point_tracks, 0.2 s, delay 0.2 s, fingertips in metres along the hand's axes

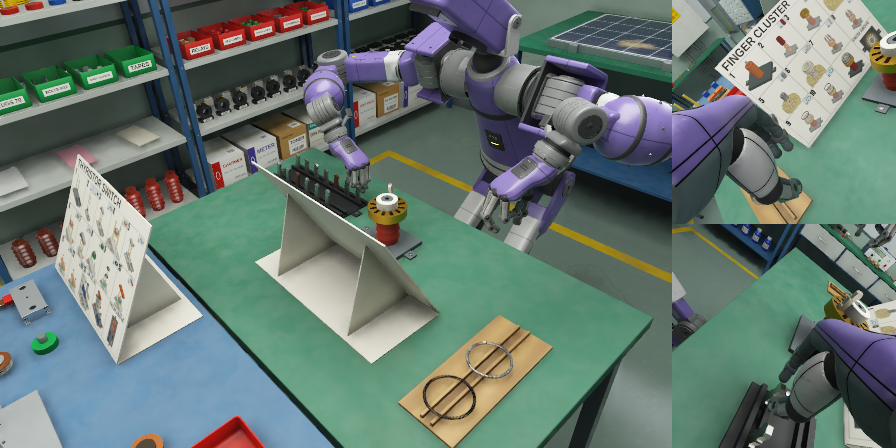R 60 -103 1401, 7 81 58, 64 41 -65, 11, tips 15 28 125, 15 65 126, 6 44 74, -10 40 66. L 324 -5 987, 7 81 58, 96 -20 17, 33, tips 15 -22 124, 24 -71 125, 6 -71 125, -10 -40 66. Base. Camera 794, -7 -81 -58
0: (354.8, 145.3, 1.332)
1: (353.2, 183.0, 1.411)
2: (360.8, 187.1, 1.391)
3 thumb: (0.015, 0.028, 0.125)
4 index: (0.015, 0.065, 0.126)
5 middle: (0.006, 0.044, 0.074)
6 ring: (-0.010, 0.040, 0.066)
10: (512.7, 165.3, 0.918)
11: (517.1, 217.6, 0.992)
12: (491.7, 223.2, 0.982)
13 thumb: (0.015, -0.022, 0.124)
14 index: (0.024, -0.071, 0.125)
15 middle: (0.006, -0.071, 0.125)
16 ring: (-0.010, -0.040, 0.066)
base: (0.000, 0.000, 0.000)

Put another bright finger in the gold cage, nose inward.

0: (355.0, 145.4, 1.331)
1: (354.7, 183.8, 1.407)
2: (359.7, 186.5, 1.394)
3 thumb: (0.015, 0.038, 0.125)
4 index: (0.016, 0.056, 0.126)
6 ring: (-0.010, 0.041, 0.066)
10: (512.6, 165.2, 0.918)
11: (517.0, 217.6, 0.992)
12: (491.5, 223.2, 0.982)
